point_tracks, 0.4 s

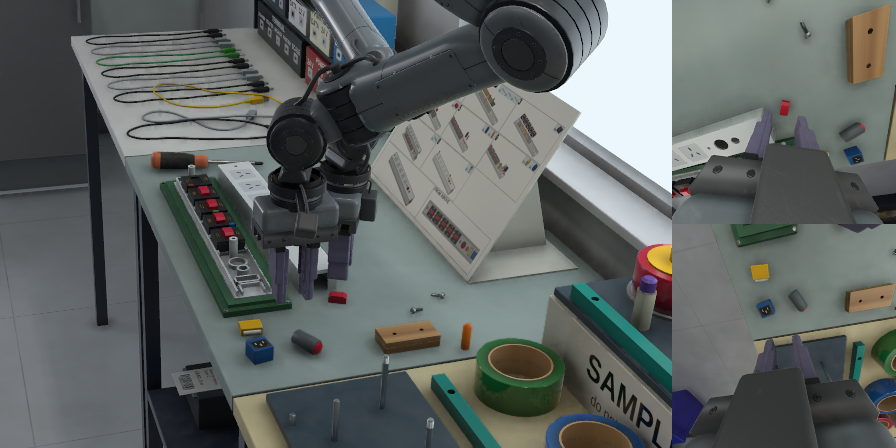R -54 81 1335, -6 89 44, 94 -10 33, 25. L 6 56 1521, -5 89 44, -14 43 -89, 35. Base. Camera 786, 5 -90 -44
0: (295.2, 200.6, 1.282)
1: (274.4, 289.6, 1.327)
2: (308.4, 285.2, 1.342)
10: (343.6, 185.8, 1.468)
11: (336.5, 271.6, 1.497)
12: (341.6, 253.7, 1.545)
base: (0.000, 0.000, 0.000)

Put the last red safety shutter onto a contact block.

0: (295.1, 200.6, 1.281)
1: (274.3, 289.6, 1.327)
2: (308.3, 285.2, 1.342)
10: (342.0, 210.0, 1.482)
11: (335.1, 294.5, 1.511)
12: (339.9, 276.0, 1.560)
